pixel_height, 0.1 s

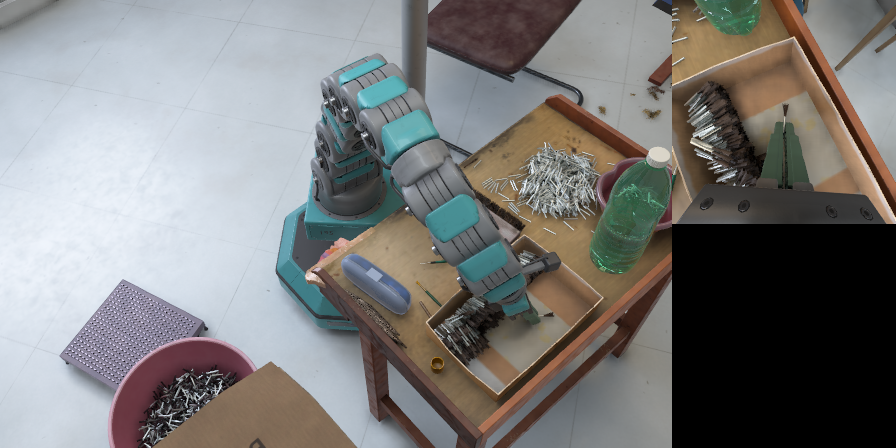R 258 1115 556, 44 90 6, 15 0 -99, 2. Camera 1134, -7 82 57, 100 9 0

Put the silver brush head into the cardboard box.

R532315018500500500513
